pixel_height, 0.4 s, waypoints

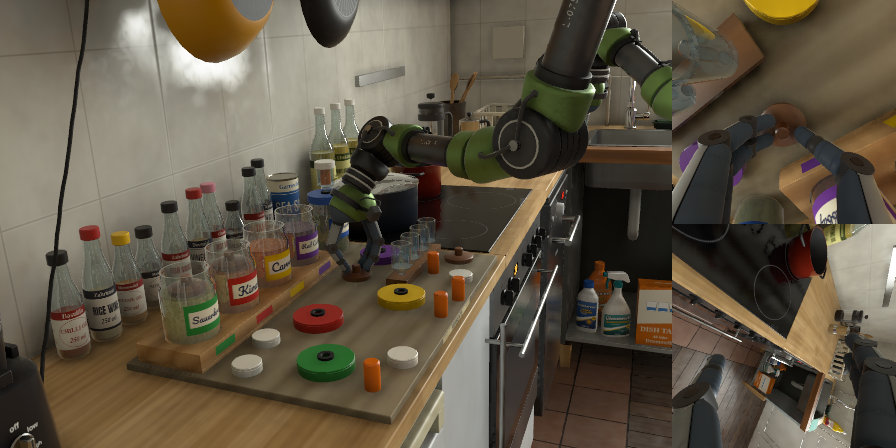R 502 231 1512, -24 65 72, -21 -76 62, 126, tips 0 -75 146, 12 74 147, -12 74 147. L 11 424 1170, 0 100 0, -91 0 -42, 21, tips 0 20 145, 12 -18 147, -12 -18 147. Base. Camera 460, -2 28 96, 100 6 0

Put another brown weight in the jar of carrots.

Ri500500500m500500500 L354262036500500500488t500495500i500508500m500507500
